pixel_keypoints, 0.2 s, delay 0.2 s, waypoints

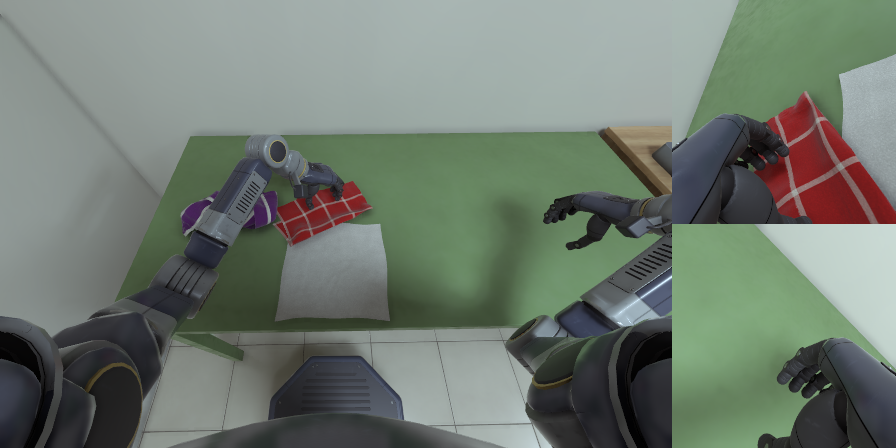R 490 16 564, 0 56 83, -18 -82 55, 52, tips 15 13 124, 21 80 126, 4 80 125, -13 81 122, -28 83 110. L -33 -65 724, 0 56 83, -89 37 -25, 63, tips 15 -8 125, 21 -85 126, 4 -85 125, -12 -85 121, -28 -88 109. Base. Head 0 56. Camera 1410, 0 -56 -83

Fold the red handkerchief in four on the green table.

R751450512716521515698486505t500505500i500495500m500495500r500495500l500493500 L482415495475469499495456492t500488500i500511500m500509500r500509500l500510500 B500500500
